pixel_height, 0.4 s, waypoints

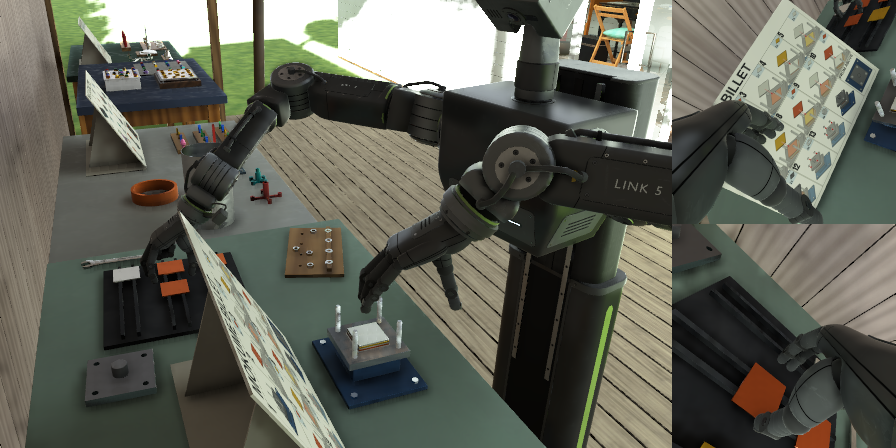R -307 568 998, 0 100 0, -94 0 -33, 56, tips 13 5 105, 20 74 106, 6 74 106, -8 33 56, -18 33 50. L 87 375 599, 0 100 0, 99 0 -13, 81, tips 13 10 103, 18 -89 104, 3 -90 105, -11 -90 102, -24 -88 86. Base. Camera 619, 0 42 91, 100 0 0

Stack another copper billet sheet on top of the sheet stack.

R174285024500500501501t500500500i500500500m500500500l500500500 L411298243500500500500 B500500500
